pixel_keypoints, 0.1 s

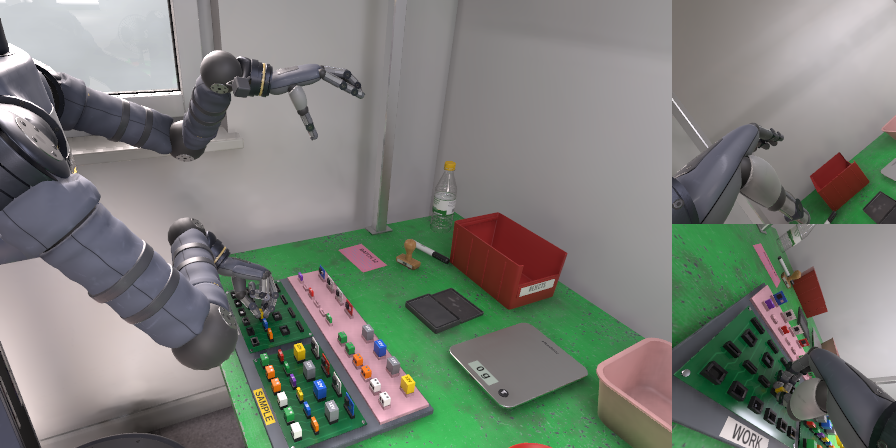R -162 187 1005, 22 97 9, 93 -24 29, 0, tips 12 42 122, 24 54 125, 7 56 126, -10 43 56, -22 42 51. L -1 -213 905, 63 61 47, -75 64 17, 96, tips 15 12 123, 21 -106 124, 4 -106 125, -13 -107 122, -28 -104 102. Base. Camera 1421, 3 -89 -46

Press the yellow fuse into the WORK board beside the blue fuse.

R411548501419631500428627500t500498500m500500500r500500500l501499501 L458262501477364501522303501
